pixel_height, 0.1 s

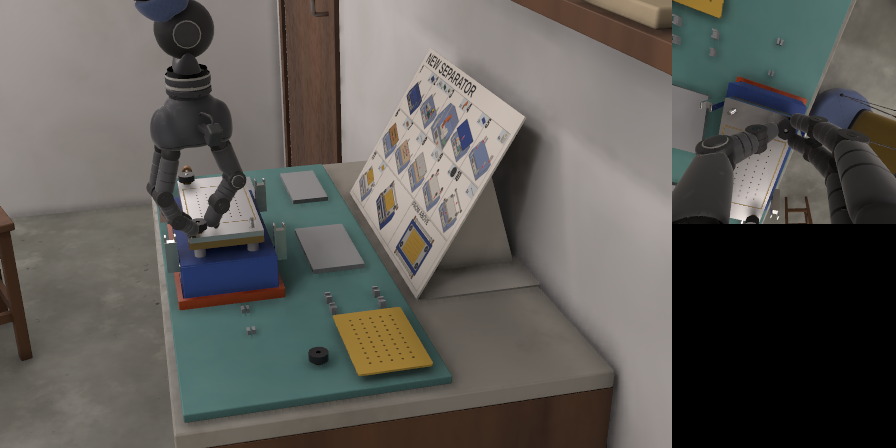R -203 515 1189, -1 100 0, -89 -1 -46, 13, tips 0 -19 176, 15 17 177, -15 16 178. Base. Camera 650, -1 41 91, 100 2 0

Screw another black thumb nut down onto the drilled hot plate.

R198216135500550500487t500507497i500495498m500495498
